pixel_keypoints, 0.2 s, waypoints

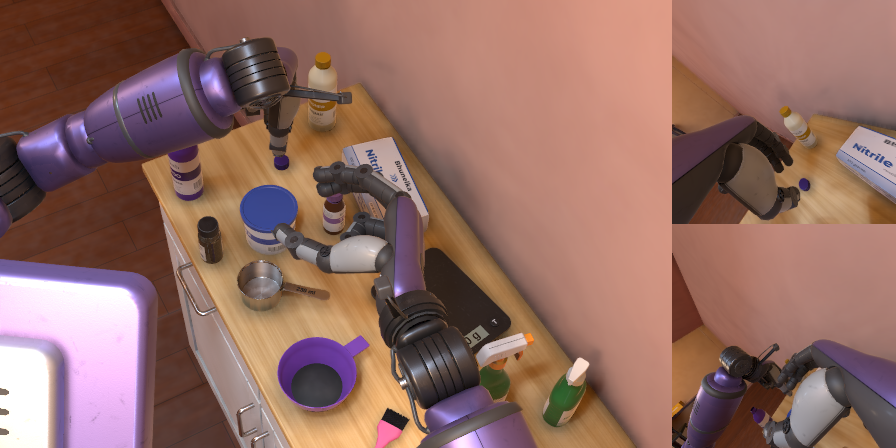R -40 -23 1380, -82 -28 50, 54 -67 50, 84, tips 26 27 217, 41 137 220, 11 137 219, -17 70 116, -37 69 104. L -105 -171 1709, -2 59 81, 4 81 -59, 45, tips 26 -47 217, 41 -117 219, 11 -118 219, -17 -71 116, -37 -68 104. Camera 1388, 2 -59 -81

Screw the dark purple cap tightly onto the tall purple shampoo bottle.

R540510500452513499493440501t500500500i501500499m500500500l500500500 L441296509444386507442345509t500500500i500500500m500500500r500500500l500500500
